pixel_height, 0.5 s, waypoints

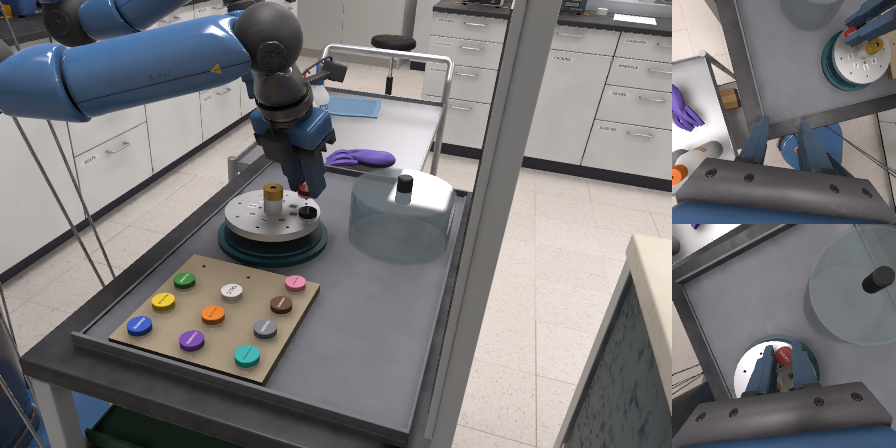R -21 329 687, 20 92 32, 84 0 -54, 24. L -102 259 899, 26 94 -23, -66 0 -75, 40. Base. Camera 417, 3 50 87, 100 -6 0

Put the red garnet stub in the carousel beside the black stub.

R306186082500500500494 L265087158 B500500500
